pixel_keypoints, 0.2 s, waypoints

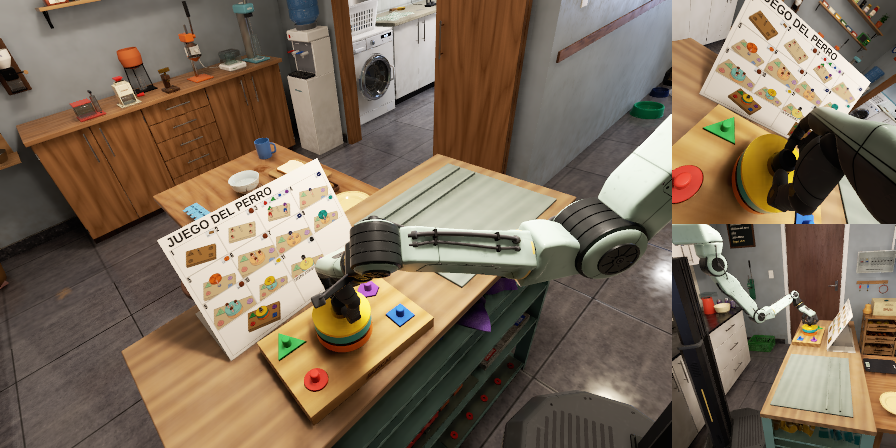R 11 165 755, 14 79 60, -48 -48 74, 19, tips 22 30 129, 23 81 131, 8 54 76, -13 52 68. Base. Camera 1590, -13 -79 -59

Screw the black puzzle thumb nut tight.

R496555503512627503497612500t500497501i499503500m500500500r500499500 B500500500
